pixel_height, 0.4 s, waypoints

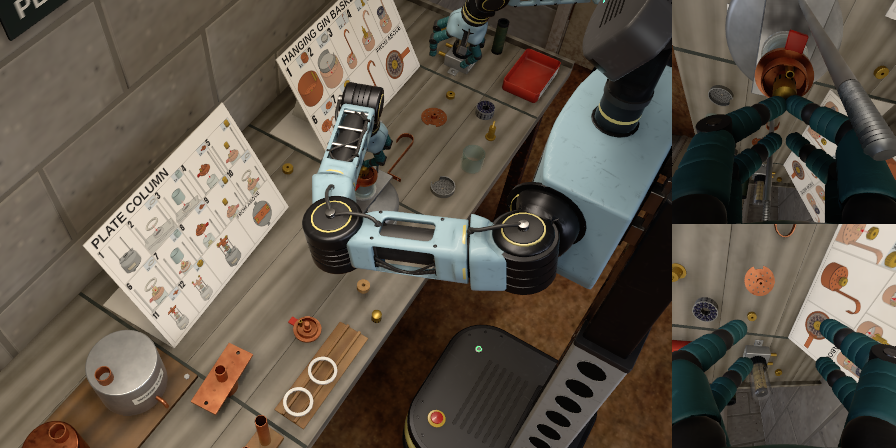R 263 1113 1262, -21 94 25, -94 -27 22, 58, tips 19 -37 131, 19 37 131, -19 37 131, -19 -37 131. L 69 1143 981, 8 96 28, -95 -1 32, 0, tips 19 9 130, 19 -6 129, -19 -9 131, -19 10 131. Base. Camera 1358, 0 82 58, 100 0 0

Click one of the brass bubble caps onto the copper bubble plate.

R449050243500500500501t500500500i500501500m500500500r500499500 L366152218500500499526t500510501i500482503m500494501r500506500 B500500500
